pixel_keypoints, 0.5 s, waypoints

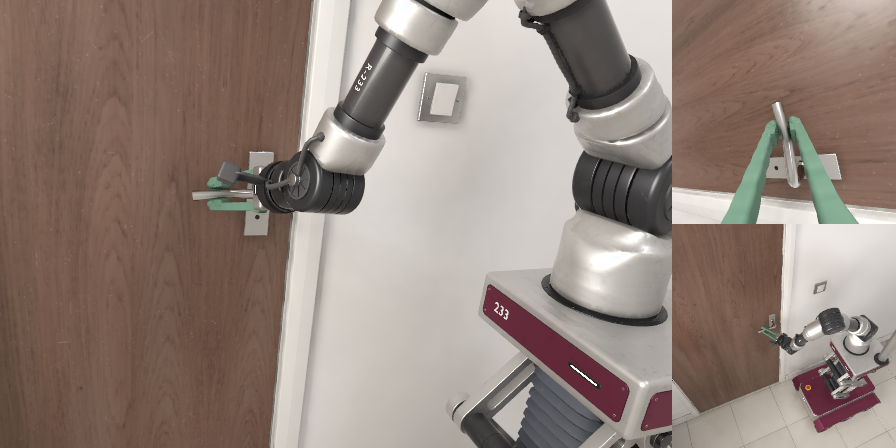R -184 -47 830, -65 0 76, 0 -100 0, 14. Camera 1260, 12 -94 -32

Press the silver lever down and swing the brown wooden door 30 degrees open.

R419456500385478507382460505
